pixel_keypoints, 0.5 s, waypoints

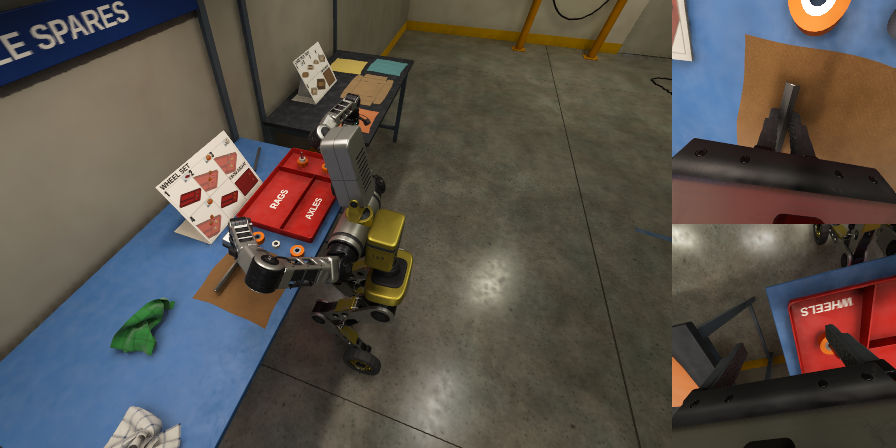R 73 -412 1547, 0 67 74, -35 69 -63, 110. L -373 131 1194, -23 59 78, 90 43 -6, 17. Base. Camera 1005, 0 -68 -74

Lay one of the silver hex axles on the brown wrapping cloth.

R514343500 L404527506406553506401550505 B500500500
